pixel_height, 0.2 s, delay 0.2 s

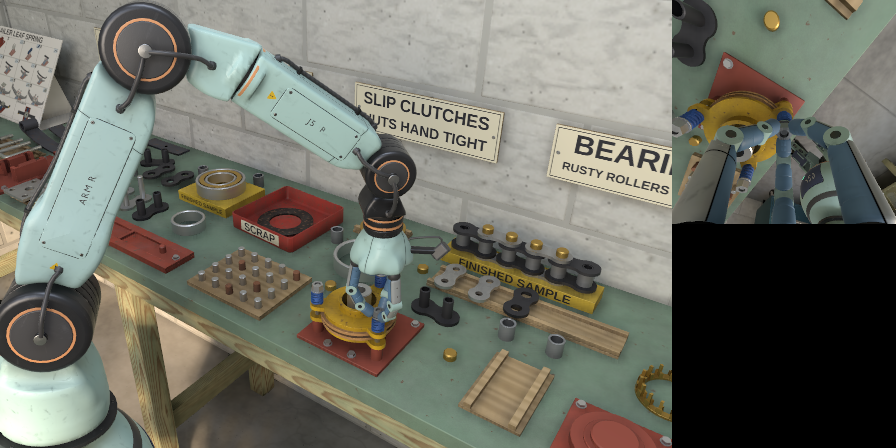R 72 597 779, 0 100 0, -56 0 -83, 11, tips 0 -13 146, 12 7 146, -12 6 146. Base. Camera 707, 0 49 87, 100 0 0

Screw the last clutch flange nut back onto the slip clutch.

R379308110500569499489t500513494i486492492m516489489 B500500500
